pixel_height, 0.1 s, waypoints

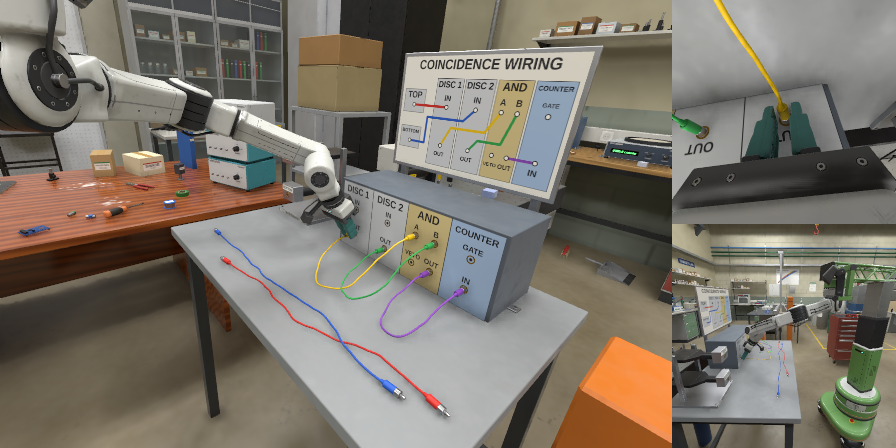R 58 395 893, 40 86 33, -64 0 77, 19. Base. Camera 457, 2 39 92, 100 -5 0

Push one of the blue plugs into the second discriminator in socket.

R343227083500500499500 B501500500
